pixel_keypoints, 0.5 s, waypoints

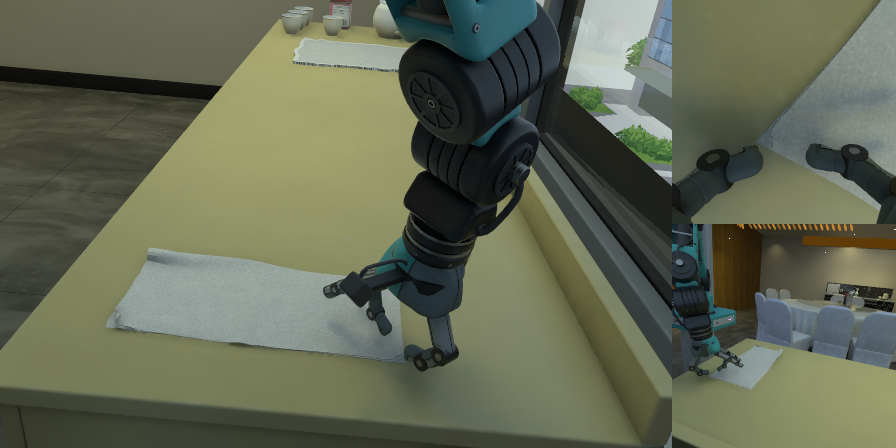R 59 119 605, -21 79 57, -61 -56 55, 23, tips 0 -19 108, 19 85 109, 0 19 109, -19 85 110. Camera 385, 8 -89 -45

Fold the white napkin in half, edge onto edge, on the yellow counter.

R596527493577693492544645496t500499501i500501499m500501500r500501499
